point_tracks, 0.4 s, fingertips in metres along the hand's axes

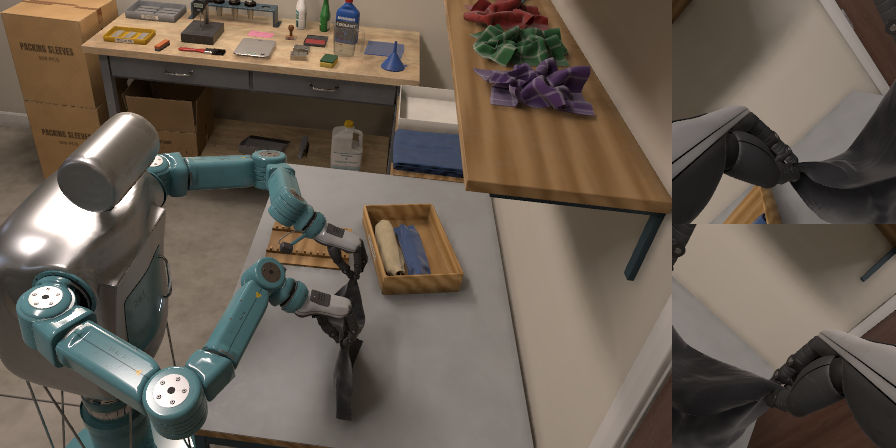R 16 231 1236, 28 79 54, 96 -18 -24, 0, tips 15 34 125, 23 49 125, 3 50 127. L 43 114 1395, 27 81 52, -95 13 29, 0, tips 14 -37 125, 20 -52 126, 4 -48 126. Base. Camera 1960, 6 -80 -59
0: (326.2, 292.6, 1.171)
1: (338.3, 335.6, 1.239)
2: (347.6, 334.3, 1.234)
3 thumb: (0.015, 0.034, 0.125)
4 index: (0.023, 0.049, 0.125)
5 middle: (0.003, 0.050, 0.127)
10: (339.3, 231.0, 1.332)
11: (349.2, 272.6, 1.398)
12: (357.4, 271.7, 1.392)
13 thumb: (0.014, -0.037, 0.125)
14 index: (0.020, -0.052, 0.126)
15 middle: (0.004, -0.048, 0.126)
base: (0.000, 0.000, 0.000)

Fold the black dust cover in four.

0: (325.8, 292.3, 1.170)
1: (338.1, 335.3, 1.238)
2: (347.4, 334.0, 1.233)
3 thumb: (0.017, 0.058, 0.116)
4 index: (0.020, 0.036, 0.119)
5 middle: (0.005, 0.040, 0.121)
10: (339.4, 230.3, 1.332)
11: (349.1, 271.9, 1.398)
12: (357.4, 271.0, 1.392)
13 thumb: (0.017, -0.061, 0.117)
14 index: (0.019, -0.037, 0.121)
15 middle: (0.005, -0.040, 0.122)
